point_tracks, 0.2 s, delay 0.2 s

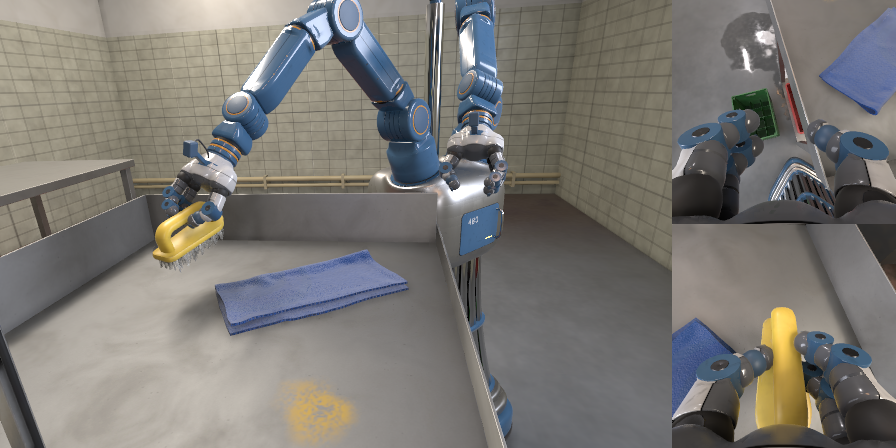R -264 -18 702, -41 87 -27, -87 -29 39, 15, tips 0 -20 115, 17 18 117, -16 17 116. L 267 -84 770, -18 93 -32, -94 -7 34, 42, tips 0 33 116, 15 -32 117, -15 -32 118. Camera 1275, -4 -95 -32
0: (220.2, 157.3, 0.734)
1: (194.4, 215.4, 0.695)
2: (180.4, 210.0, 0.708)
3: (0.000, -0.020, 0.115)
4: (0.017, 0.018, 0.117)
5: (-0.016, 0.017, 0.116)
10: (475.3, 127.9, 0.808)
11: (454.5, 179.5, 0.780)
12: (488.1, 180.5, 0.759)
13: (0.000, 0.033, 0.116)
14: (0.015, -0.032, 0.117)
15: (-0.015, -0.032, 0.118)

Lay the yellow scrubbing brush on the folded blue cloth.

0: (275.5, 157.6, 0.720)
1: (245.4, 215.1, 0.689)
2: (237.5, 211.5, 0.699)
3: (0.000, -0.010, 0.110)
4: (0.011, 0.006, 0.110)
5: (-0.012, 0.009, 0.113)
10: (475.4, 127.7, 0.808)
11: (454.5, 179.2, 0.780)
12: (488.1, 180.3, 0.759)
13: (0.000, 0.034, 0.116)
14: (0.016, -0.031, 0.117)
